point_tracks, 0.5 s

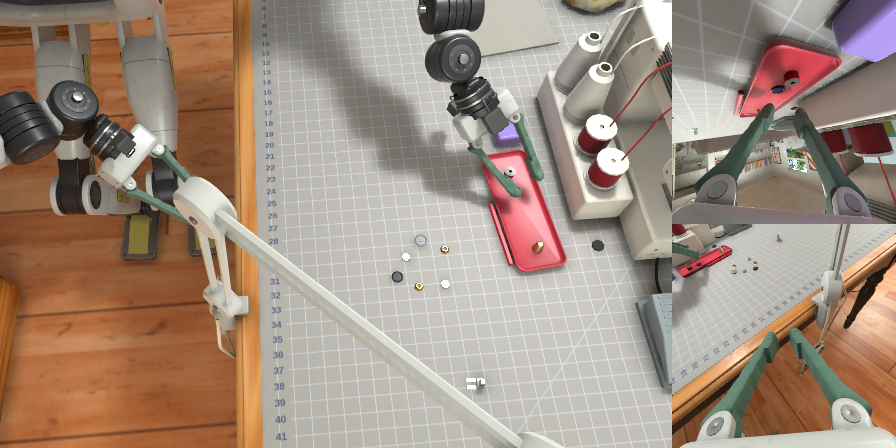R -236 -25 1028, 73 61 31, -49 78 -39, 19. L 331 -77 1068, 56 77 31, 81 -58 -6, 31. Camera 979, 0 -44 -90
0: (136.9, 162.8, 0.990)
1: (202.4, 199.2, 1.035)
2: (189.1, 217.0, 1.020)
10: (489.6, 123.4, 1.031)
11: (534.7, 170.7, 1.067)
12: (510.7, 187.4, 1.070)

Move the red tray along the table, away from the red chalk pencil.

0: (137.0, 162.8, 0.990)
1: (202.5, 199.2, 1.035)
2: (189.2, 217.0, 1.020)
10: (492.5, 117.7, 1.027)
11: (536.8, 172.4, 1.043)
12: (511.0, 179.1, 1.080)
